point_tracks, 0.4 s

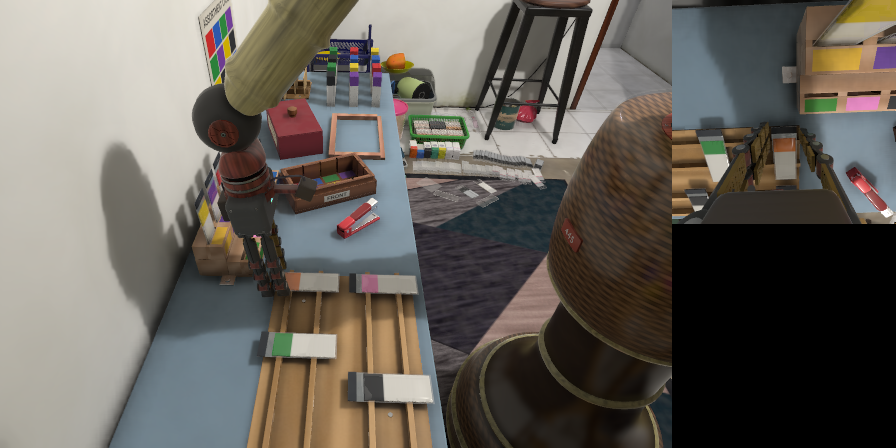R -98 80 700, 12 75 65, 3 -66 75, 47. Camera 553, 0 -76 -65
0: (257.8, 215.7, 0.622)
1: (272.6, 287.2, 0.675)
2: (278.2, 256.7, 0.725)

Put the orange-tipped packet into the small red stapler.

0: (258.3, 217.8, 0.625)
1: (273.2, 286.9, 0.681)
2: (278.0, 260.1, 0.726)
